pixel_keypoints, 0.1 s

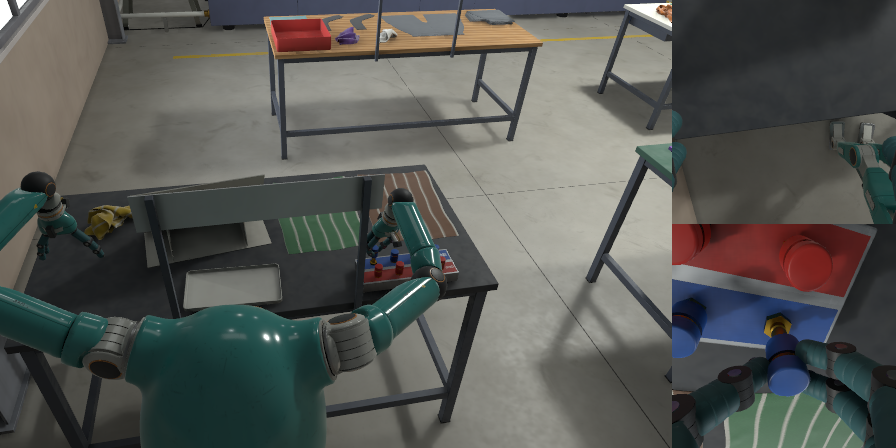R 127 81 1699, -26 64 72, -87 18 -47, 15, tips 0 -16 145, 12 16 146, -12 16 146. L -704 77 1403, -3 70 71, 100 1 3, 126, tips 0 75 145, 12 -74 147, -12 -74 147. Base. Camera 1214, 3 -78 -62

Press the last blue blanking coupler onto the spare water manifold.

R550502501541536499536539503t500517493i500485494m500484493 L221494500
